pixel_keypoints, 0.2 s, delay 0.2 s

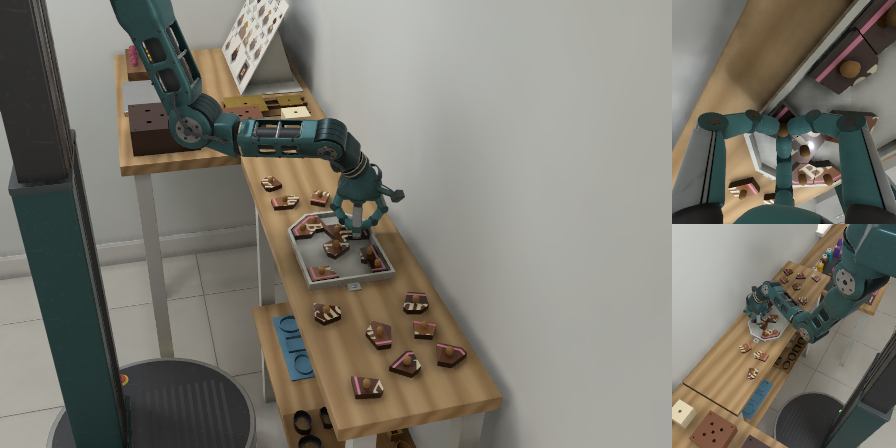R 45 16 1530, -2 84 54, -90 22 -37, 11, tips 0 -15 136, 12 7 136, -11 7 136. Base. Camera 856, 3 -84 -54

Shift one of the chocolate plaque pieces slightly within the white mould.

R523426490531496493512503489t500493500i507504500m493504500 B500500500
